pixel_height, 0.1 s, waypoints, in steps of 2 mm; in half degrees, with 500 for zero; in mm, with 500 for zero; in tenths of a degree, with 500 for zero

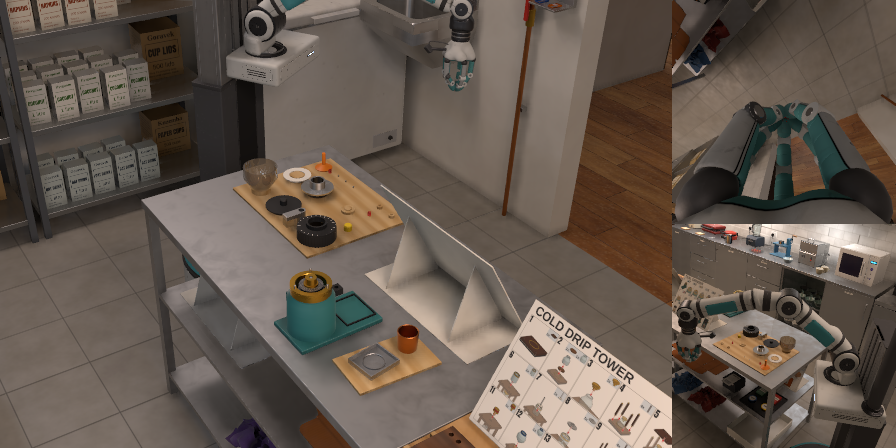R 397 1134 2588, -3 99 -12, 83 9 56, 5, tips 0 -9 146, 11 -3 147, 7 10 147, -6 9 147, -10 -3 147. Base. Camera 2146, 1 54 84, 100 -1 0

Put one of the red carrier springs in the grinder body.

R455085506500500500495t501508495i487505492m490488491r510489491l510503494 B451418501
